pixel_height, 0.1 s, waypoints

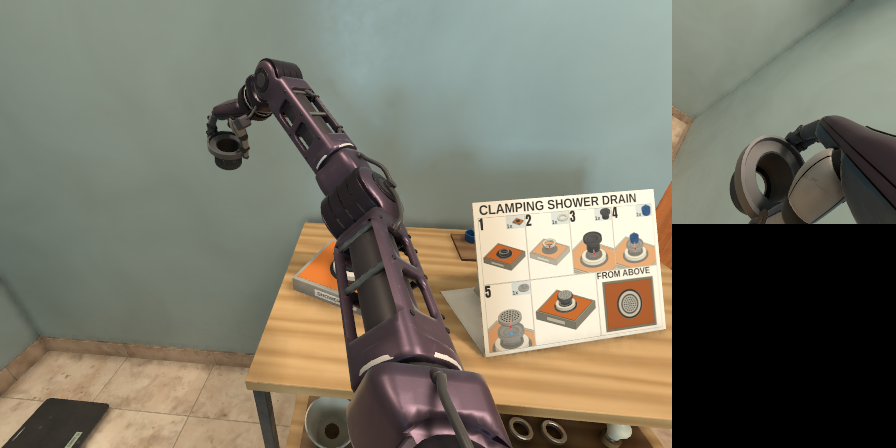R -221 169 642, -24 90 37, -83 -38 40, 73, tips 13 -2 104, 20 84 105, 5 82 105, -9 36 47, -19 35 43. Base. Head -62 29. Camera 524, 0 49 87, 100 0 0

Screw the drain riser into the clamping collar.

R260171294494502496486t501530499i499489502m500484499r501499501l500500500 B500500500 E501500
